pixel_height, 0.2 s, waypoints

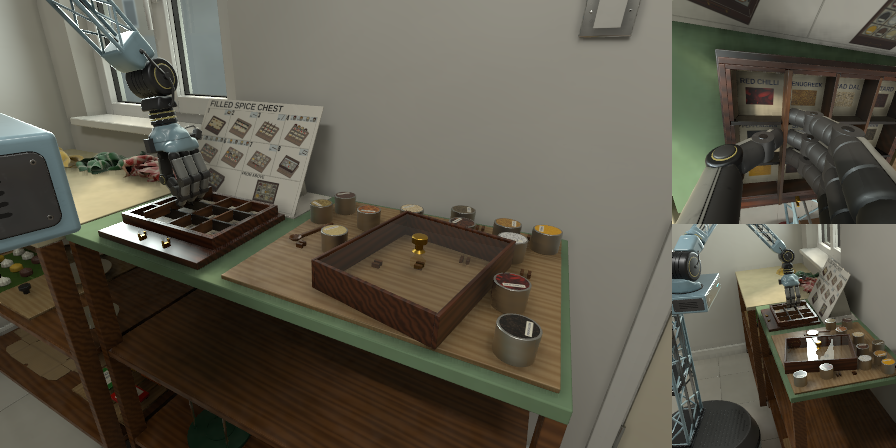R -379 318 916, 15 99 -6, 87 -16 -46, 0, tips 0 -11 174, 30 11 177, 0 11 177, -30 10 178. Base. Camera 381, 0 40 92, 100 0 0

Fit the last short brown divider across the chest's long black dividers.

R186197054499500500500t500527485i500485494m500486494r500485493 B500500500
